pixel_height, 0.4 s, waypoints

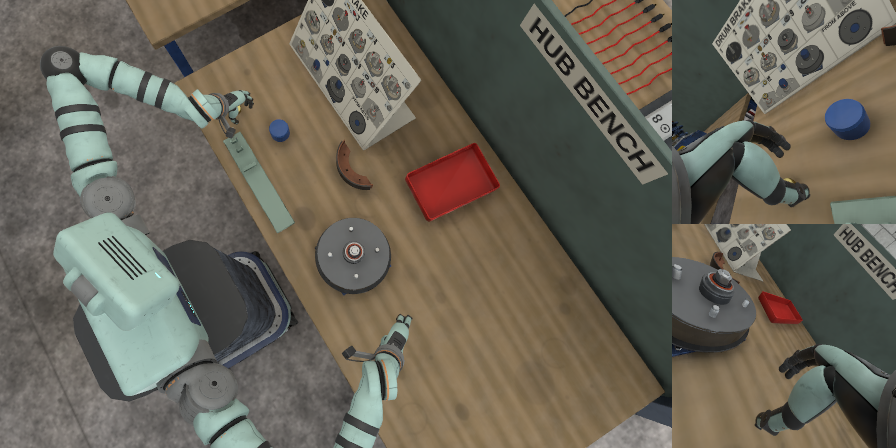R 134 1084 -58, 0 100 0, 63 0 78, 57, tips 13 4 104, 20 73 105, 6 74 106. L -272 1158 548, 0 100 -1, -53 -1 -85, 47, tips 13 -9 104, 20 -69 105, 5 -69 105. Base. Camera 1235, 0 98 19, 100 0 0

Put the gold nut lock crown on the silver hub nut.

R391331152t500499500i500500500m500501500 L231100060500485500501t500500500i500500500m500500500
